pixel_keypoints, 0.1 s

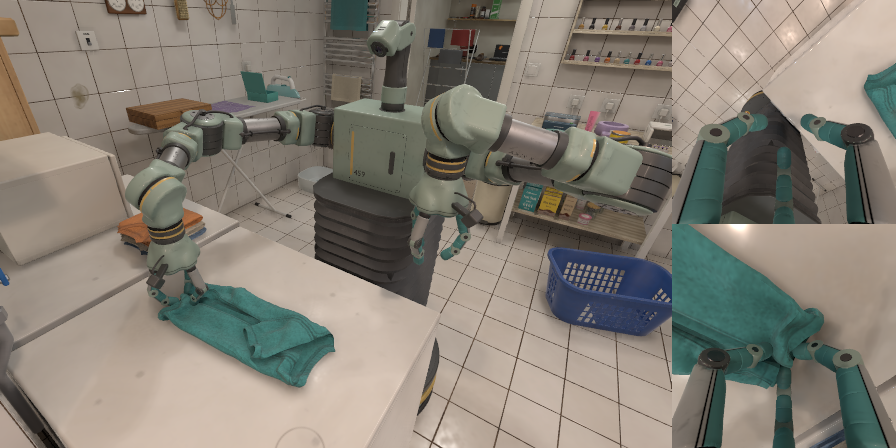R -313 151 719, -2 86 51, -90 -23 36, 25, tips 0 -23 144, 17 10 143, -17 10 143. L 169 47 632, -3 86 51, -69 36 -63, 44, tips 0 30 147, 26 -15 147, -26 -15 146. Base. Camera 1368, 2 -86 -51

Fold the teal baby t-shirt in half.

R338538501360614499341603503t500499503i504502503m496502503 L602448500580549497600526503t500500500i500500500m500500500 B500500500
